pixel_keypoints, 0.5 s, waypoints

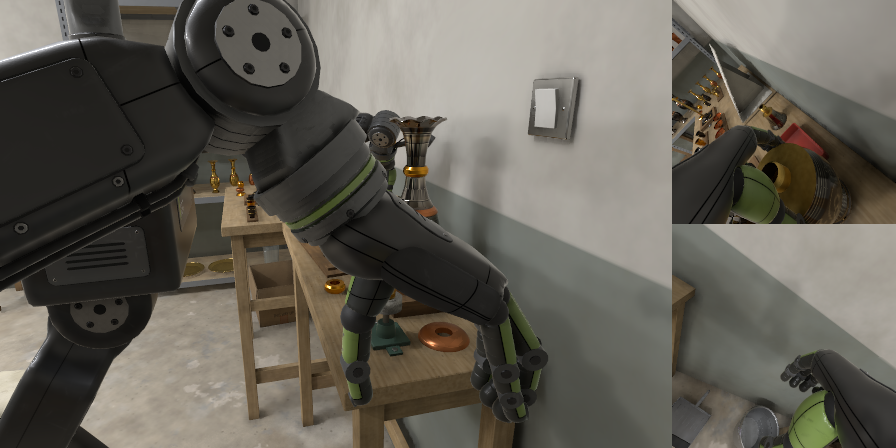R 59 106 281, 2 95 30, 100 -4 6, 69, tips 15 5 125, 21 89 126, 4 89 125, -12 90 122, -27 89 109. L 128 -57 1091, 2 95 30, 0 30 -95, 93, tips 14 6 125, 24 -101 125, 6 -102 125, -10 -41 61, -21 -40 55. Base. Camera 429, -2 -96 -30

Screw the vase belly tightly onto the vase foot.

R594474504516737502652725503t500500500i500500500m500500500r500500500l499503499 L548406505535480524558469487t501482503i499512502m500511501r500500500l500500499 B500500500
